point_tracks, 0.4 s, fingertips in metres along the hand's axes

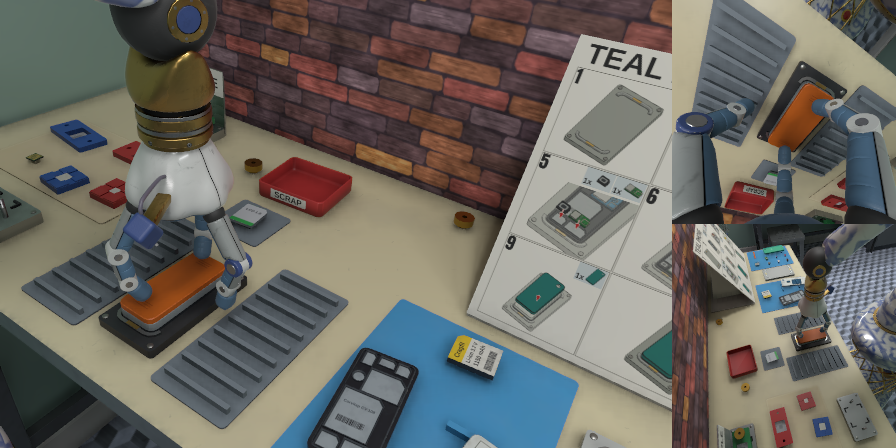R -143 50 542, -8 82 56, -83 -37 42, 76, tips 0 -46 147, 38 22 148, -41 24 148. Base. Camera 407, 7 -82 -57
0: (178.4, 166.2, 0.475)
1: (224.7, 294.7, 0.522)
2: (154.8, 254.8, 0.563)
3 thumb: (0.000, -0.046, 0.147)
4 index: (0.038, 0.022, 0.148)
5 middle: (-0.041, 0.024, 0.148)
base: (0.000, 0.000, 0.000)

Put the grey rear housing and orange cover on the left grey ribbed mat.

0: (174.1, 161.1, 0.475)
1: (220.9, 290.0, 0.522)
2: (151.8, 251.0, 0.562)
3 thumb: (0.000, -0.046, 0.146)
4 index: (0.038, 0.023, 0.147)
5 middle: (-0.040, 0.023, 0.146)
